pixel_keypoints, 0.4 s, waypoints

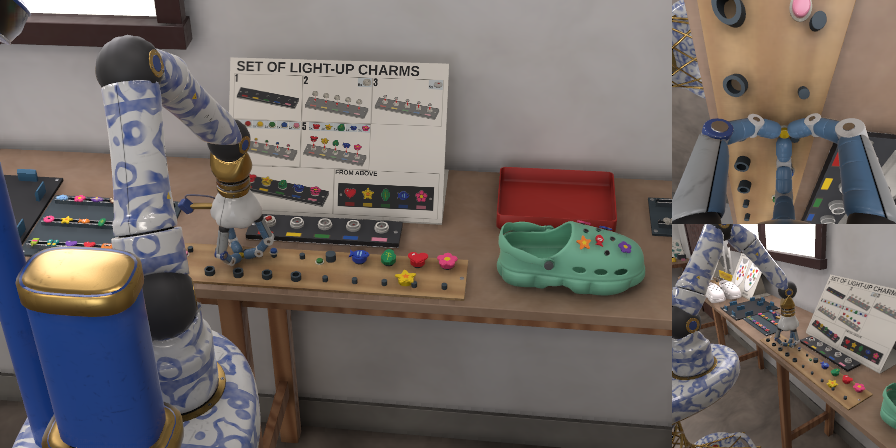R -174 61 2060, 4 82 57, 54 -50 68, 10, tips 0 -13 133, 12 7 133, -11 7 133. Base. Camera 1236, -4 -81 -58

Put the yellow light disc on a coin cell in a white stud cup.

R406433494408520496415511493t500502499i496498497m504498497 B500500500
